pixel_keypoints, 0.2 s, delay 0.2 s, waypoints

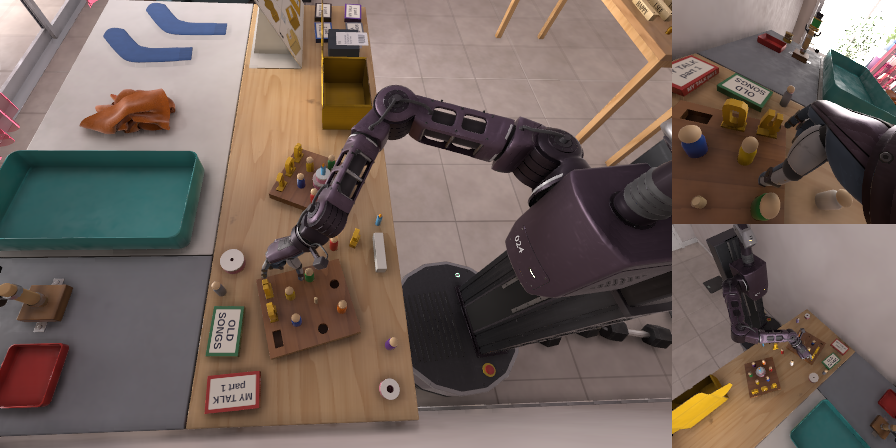R -123 119 737, -5 72 69, -100 -5 -2, 49, tips 13 -2 105, 13 82 105, 5 37 62, -8 34 55, -18 32 49. Camera 775, 4 -47 -88

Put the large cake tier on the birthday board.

R423538479447562520415575504t500499500i500501500m500500500r500500500l500500500
